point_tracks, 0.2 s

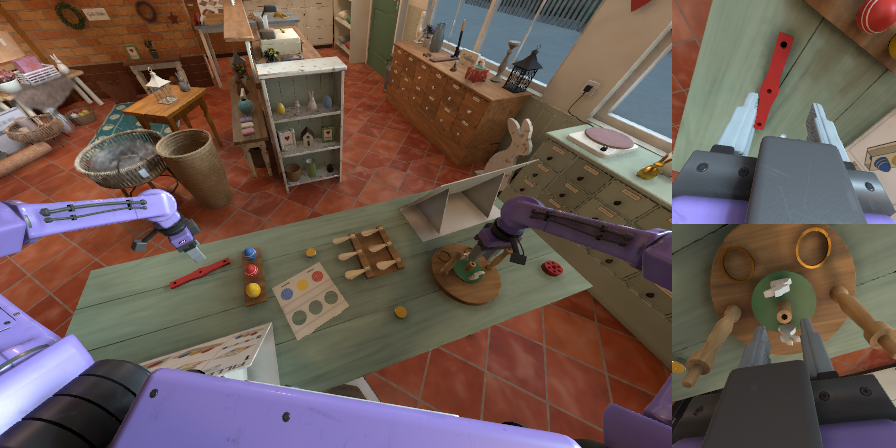R 460 101 714, 0 62 78, 99 -9 7, 36. L -443 86 712, 1 63 78, 62 61 -50, 56. Base. Camera 1529, 0 -62 -78
0: (501.1, 232.6, 0.620)
1: (471.0, 255.7, 0.712)
2: (487.6, 253.9, 0.716)
10: (174.2, 227.0, 0.618)
11: (199.3, 258.4, 0.693)
12: (191.9, 242.4, 0.731)
base: (0.000, 0.000, 0.000)

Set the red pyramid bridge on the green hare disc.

0: (501.0, 232.6, 0.620)
1: (471.0, 255.7, 0.712)
2: (487.6, 253.9, 0.716)
10: (171.3, 239.6, 0.653)
11: (194.2, 268.7, 0.727)
12: (189.5, 251.7, 0.766)
